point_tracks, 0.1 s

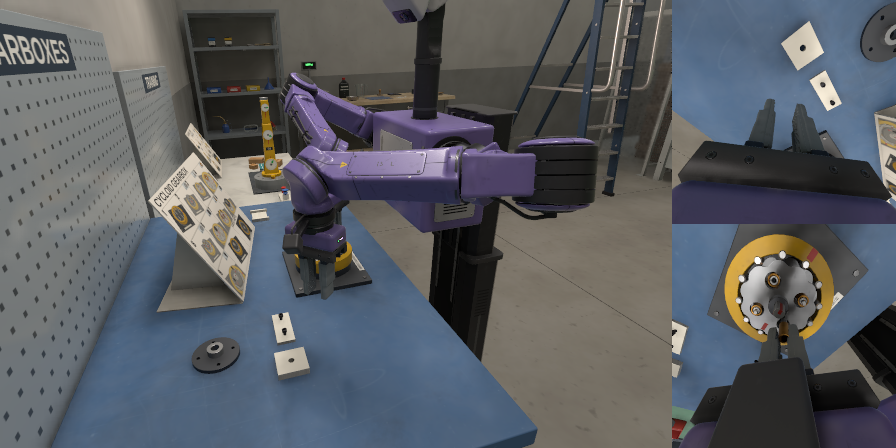R -8 29 941, 3 91 41, 49 -37 79, 14. L -32 115 679, 3 91 41, -87 -18 46, 26. Base. Camera 514, -3 -91 -41
0: (330.2, 189.0, 0.893)
1: (328.6, 237.2, 0.928)
2: (335.3, 231.9, 0.955)
10: (313.9, 226.0, 0.630)
11: (306.9, 283.4, 0.689)
12: (328.4, 289.8, 0.668)
base: (0.000, 0.000, 0.000)

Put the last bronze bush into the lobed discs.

0: (330.5, 195.4, 0.899)
1: (330.2, 242.0, 0.940)
2: (334.1, 238.7, 0.956)
10: (313.9, 225.9, 0.630)
11: (306.9, 283.3, 0.689)
12: (328.4, 289.7, 0.668)
